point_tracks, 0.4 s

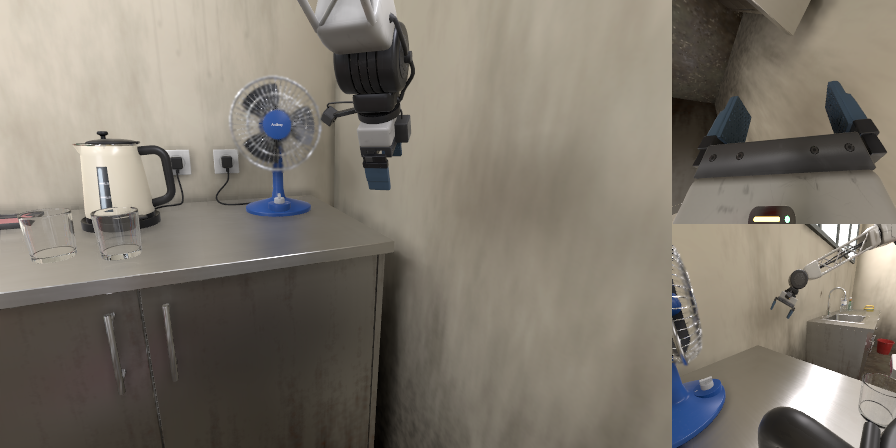R 92 -108 615, 21 71 68, 32 -70 64, 94. Camera 1163, 1 -96 -27
0: (377.0, 103.3, 0.534)
1: (377.6, 183.9, 0.579)
2: (391.1, 147.6, 0.651)

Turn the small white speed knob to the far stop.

0: (355.6, 113.4, 0.622)
1: (351.9, 175.5, 0.684)
2: (362.6, 157.9, 0.727)
